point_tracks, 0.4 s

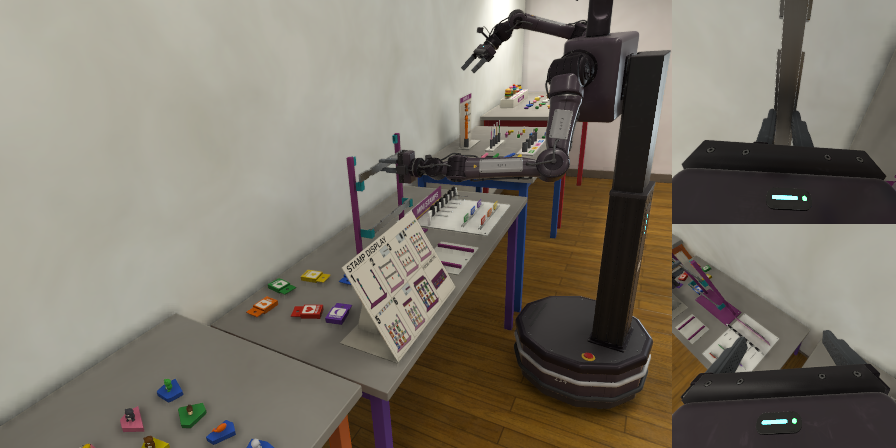R 620 -723 2078, -66 71 23, -13 -41 90, 110. L 175 -218 1656, -82 -14 55, 11 91 39, 21. Base. Camera 800, -11 -91 -39
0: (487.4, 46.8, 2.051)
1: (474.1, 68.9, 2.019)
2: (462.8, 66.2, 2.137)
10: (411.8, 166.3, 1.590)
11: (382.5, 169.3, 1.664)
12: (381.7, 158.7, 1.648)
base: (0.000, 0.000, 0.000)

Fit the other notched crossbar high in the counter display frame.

0: (487.3, 46.9, 2.051)
1: (473.9, 69.0, 2.019)
2: (462.7, 66.3, 2.137)
10: (412.1, 169.3, 1.595)
11: (382.7, 169.7, 1.665)
12: (382.3, 164.4, 1.657)
